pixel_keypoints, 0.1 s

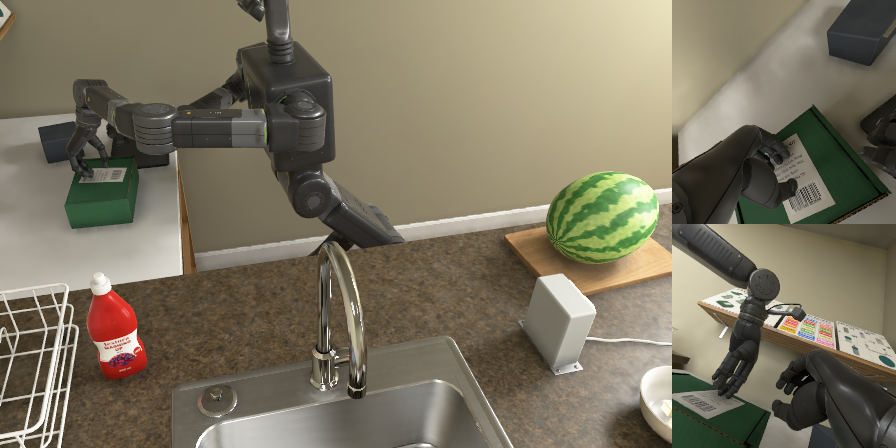R -635 -249 1634, -68 70 -23, -45 -64 -62, 14, tips 15 32 124, 21 61 125, 4 61 125, -13 62 122, -28 64 109. L -655 -158 1557, 31 73 61, 93 -37 -4, 31, tips 15 -28 124, 21 -75 127, 4 -73 128, -12 -66 121, -27 -68 109. Base. Camera 1740, 2 -81 -59

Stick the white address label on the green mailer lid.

R298316489274366505263352500t500499500i500500500m500499500r500500500l500500500 L250353500279407502259414498t500499500i500499500m500503499r500500500 B500500500
